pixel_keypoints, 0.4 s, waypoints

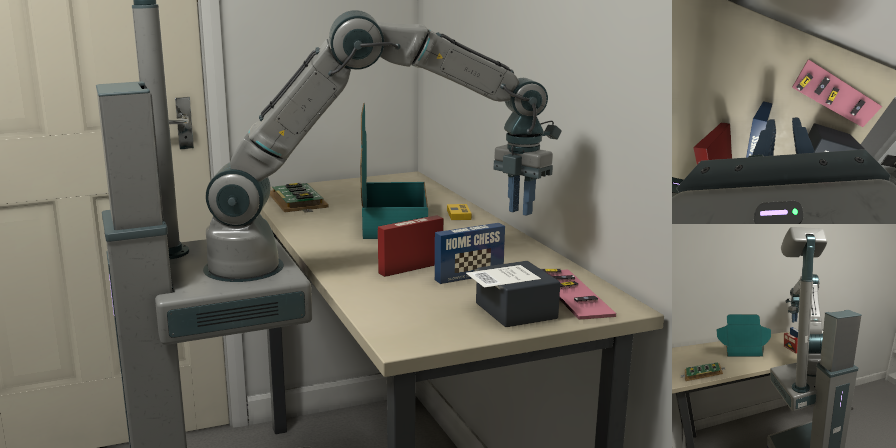R 376 -34 1673, 2 95 30, 65 21 -73, 23. Base. Camera 635, -3 -95 -30

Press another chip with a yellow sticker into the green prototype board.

R729467468720549471732559465 B500500500
